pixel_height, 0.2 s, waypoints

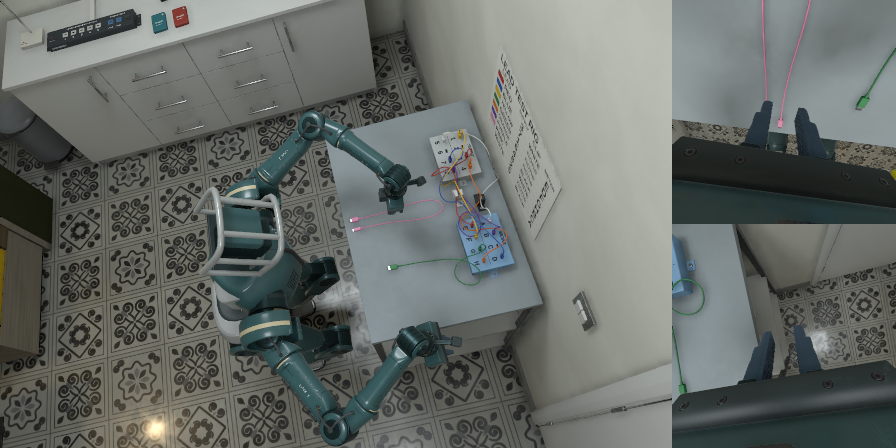R 69 1530 265, 44 89 9, 20 1 -98, 25. L -71 1568 722, -15 99 3, 8 4 -100, 29. Base. Camera 1699, -15 91 39, 99 16 0

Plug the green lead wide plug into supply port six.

R445347170500501502500 L390225120497503518500 B500500500
